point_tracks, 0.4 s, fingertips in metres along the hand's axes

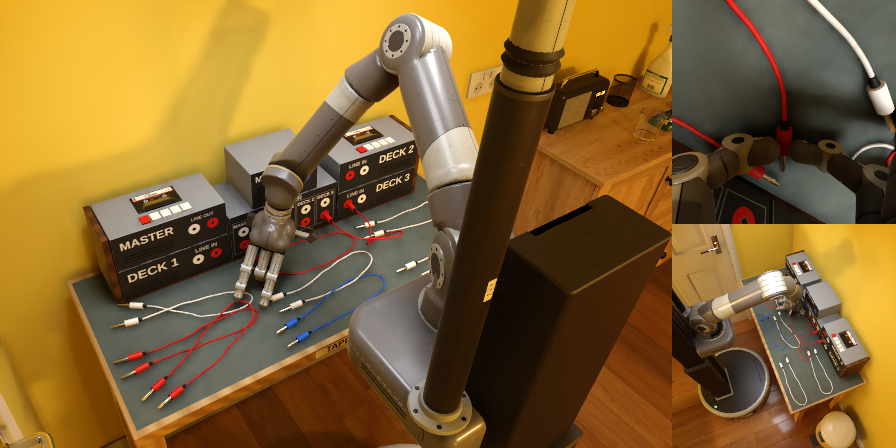R -172 112 1422, -23 78 59, -19 55 -81, 7, tips 0 -16 157, 30 113 166, 0 14 158, -30 117 164. Camera 996, 4 -78 -63
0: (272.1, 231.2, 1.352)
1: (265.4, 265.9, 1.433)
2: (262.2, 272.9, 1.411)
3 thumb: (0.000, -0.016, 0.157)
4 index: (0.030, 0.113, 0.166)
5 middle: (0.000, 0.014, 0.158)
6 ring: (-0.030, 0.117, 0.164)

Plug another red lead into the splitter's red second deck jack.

0: (272.1, 231.3, 1.351)
1: (265.0, 267.0, 1.430)
2: (262.7, 272.1, 1.414)
3 thumb: (0.000, -0.009, 0.154)
4 index: (0.030, 0.108, 0.170)
5 middle: (0.000, 0.004, 0.154)
6 ring: (-0.030, 0.106, 0.171)
